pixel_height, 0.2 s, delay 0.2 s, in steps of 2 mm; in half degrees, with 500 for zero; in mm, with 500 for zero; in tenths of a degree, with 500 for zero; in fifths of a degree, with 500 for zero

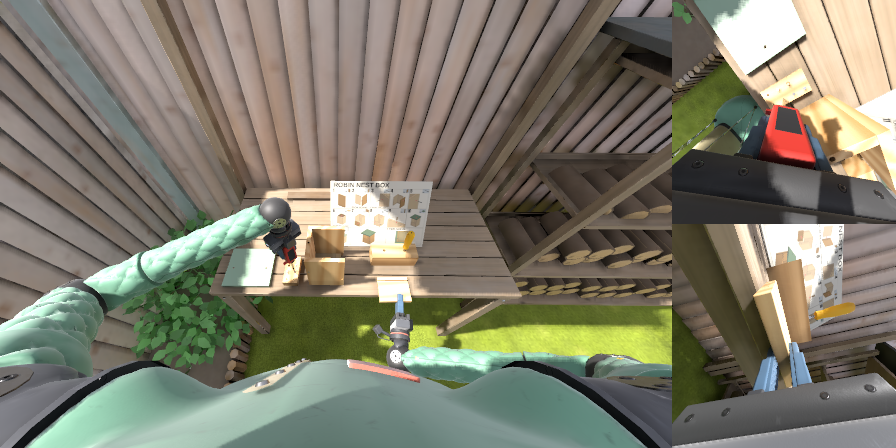R 249 876 309, 16 0 99, 0 -100 0, 16. L -171 686 411, 0 100 0, 71 0 71, 42. Base. Head 0 52. Camera 1643, 0 79 61, 100 0 0

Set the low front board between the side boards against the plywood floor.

R400295400500500500485 L287250478500500499490 B500500500
